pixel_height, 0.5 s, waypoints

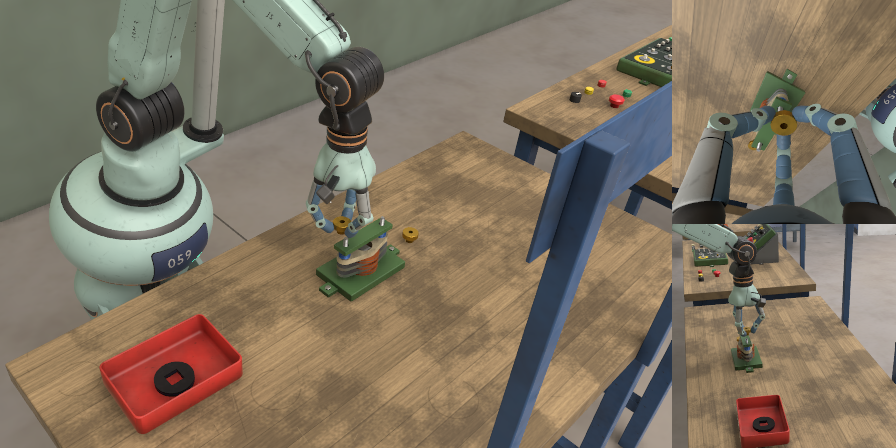R 39 656 844, 1 100 -1, -66 1 75, 24, tips 0 -20 146, 17 10 146, -18 10 146. Base. Camera 791, 3 61 79, 100 -5 0

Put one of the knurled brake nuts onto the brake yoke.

R345225125500495499485t500510495i487493493m512494494 B500500500
